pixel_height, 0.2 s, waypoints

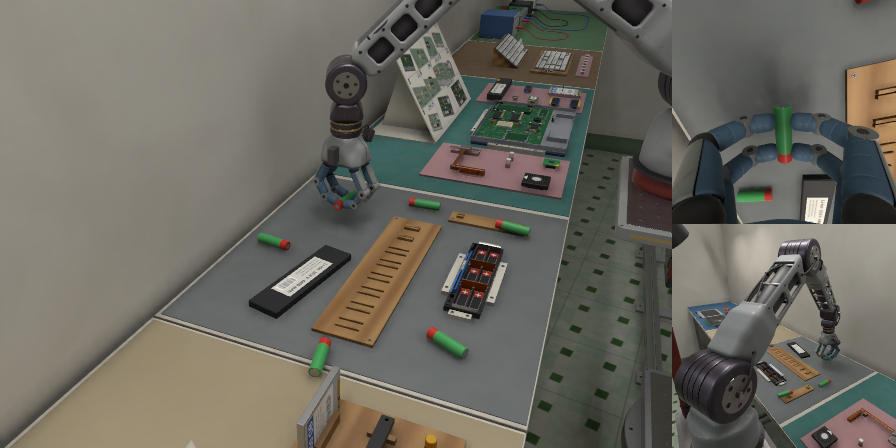R 18 543 1057, 0 100 1, 83 0 -56, 12, tips 18 -15 130, 18 14 130, -18 14 130, -18 -14 130. Base. Camera 583, 0 49 87, 100 0 0

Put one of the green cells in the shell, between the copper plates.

R360208042500544500488t500506497i500490494m500490495r500512494 B500500500
